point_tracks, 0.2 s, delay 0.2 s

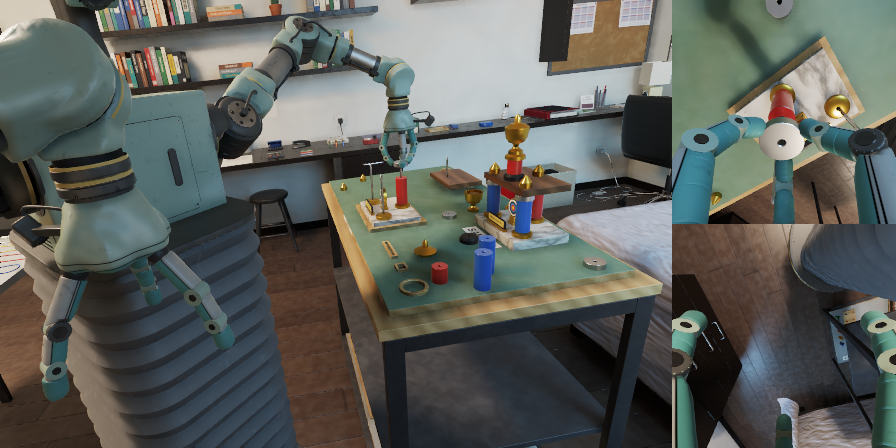R -189 110 399, 10 92 37, 64 -34 69, 142, tips 0 -82 147, 71 41 147, -71 41 147. L 191 -185 1168, 10 92 37, 2 37 -93, 36, tips 0 24 146, 23 -14 146, -23 -13 146. Base. Camera 463, -10 -92 -37
0: (109.8, 222.2, 0.354)
1: (56.3, 382.7, 0.343)
2: (214.7, 294.7, 0.455)
3: (0.000, -0.082, 0.147)
4: (0.071, 0.041, 0.147)
5: (-0.071, 0.041, 0.147)
10: (397.9, 118.6, 1.124)
11: (401.4, 162.3, 1.142)
12: (398.0, 158.1, 1.194)
13: (0.000, 0.024, 0.146)
14: (0.023, -0.014, 0.146)
15: (-0.023, -0.013, 0.146)
base: (0.000, 0.000, 0.000)

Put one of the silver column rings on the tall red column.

0: (109.6, 222.3, 0.354)
1: (56.0, 382.8, 0.343)
2: (214.6, 294.7, 0.455)
10: (398.1, 121.9, 1.127)
11: (401.1, 164.8, 1.153)
12: (398.7, 161.7, 1.191)
13: (0.000, 0.015, 0.143)
14: (0.010, -0.006, 0.141)
15: (-0.009, -0.006, 0.140)
